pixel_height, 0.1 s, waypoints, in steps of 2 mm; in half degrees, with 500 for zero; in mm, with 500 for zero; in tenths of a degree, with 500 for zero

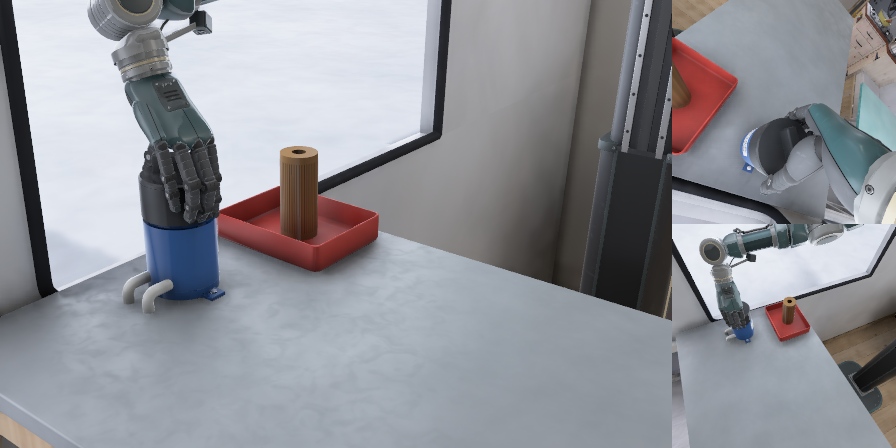R -185 345 899, -16 98 14, 73 22 -64, 96, tips 16 -14 122, 21 104 125, 4 101 125, -13 101 121, -27 92 108. Base. Camera 1298, 1 40 92, 100 -2 0

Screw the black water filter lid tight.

R179187477500514500500t500501500i500500500m500495500r500494500l500493501 B500500500
